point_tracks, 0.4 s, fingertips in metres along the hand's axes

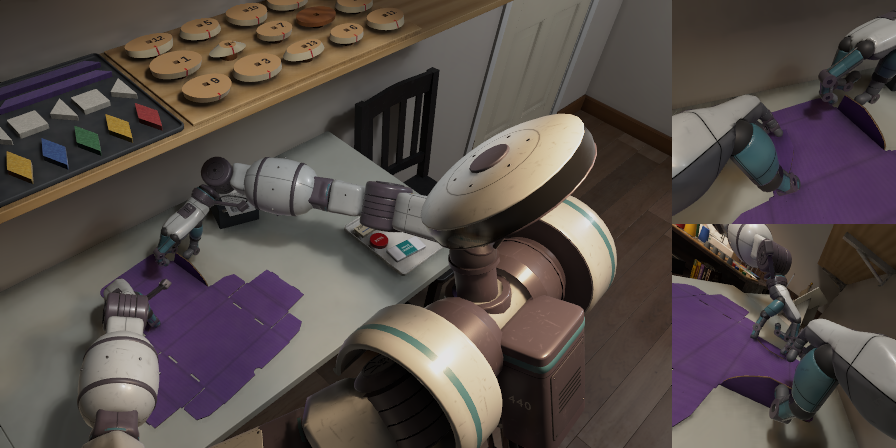R -416 97 1631, -30 85 44, -58 21 -79, 29, tips 24 24 134, 24 93 135, 8 54 93. L -479 211 1552, 14 45 88, 76 51 -39, 52, tips 21 -8 154, 21 -107 154, 9 -54 93. Base. Camera 2087, 7 -72 -69
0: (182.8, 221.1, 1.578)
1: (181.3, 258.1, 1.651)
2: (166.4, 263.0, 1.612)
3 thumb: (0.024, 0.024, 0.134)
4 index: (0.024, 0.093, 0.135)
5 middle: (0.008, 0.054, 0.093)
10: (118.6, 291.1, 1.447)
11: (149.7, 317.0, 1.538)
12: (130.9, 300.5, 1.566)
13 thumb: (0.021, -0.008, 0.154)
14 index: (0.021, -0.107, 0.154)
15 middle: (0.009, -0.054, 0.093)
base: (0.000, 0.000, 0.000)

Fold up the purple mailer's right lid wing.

0: (175.3, 226.9, 1.579)
1: (171.6, 265.1, 1.644)
2: (159.3, 269.0, 1.610)
3 thumb: (0.024, 0.029, 0.133)
4 index: (0.025, 0.087, 0.134)
5 middle: (0.008, 0.053, 0.089)
10: (119.9, 295.0, 1.456)
11: (148.2, 318.1, 1.552)
12: (133.2, 305.1, 1.573)
13 thumb: (0.021, -0.017, 0.154)
14 index: (0.021, -0.104, 0.155)
